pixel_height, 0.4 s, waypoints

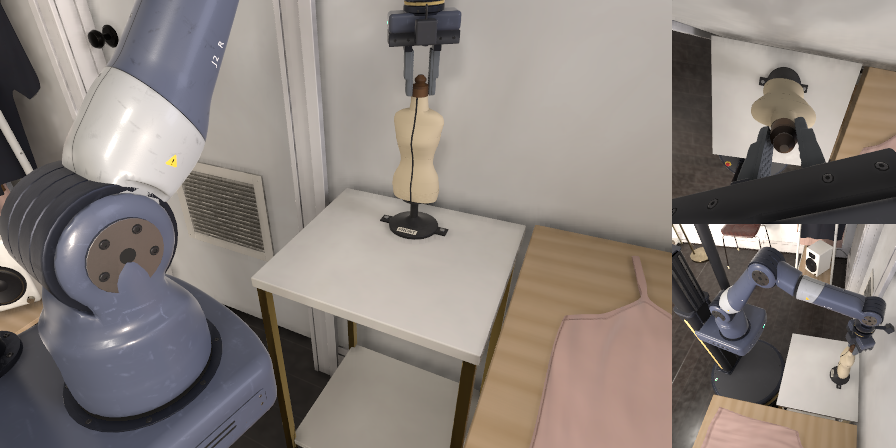R 134 224 777, 0 100 0, 100 0 -4, 27. Base. Camera 507, -3 54 84, 100 5 0

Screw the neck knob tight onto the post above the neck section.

R418086283500503501523 B500500500
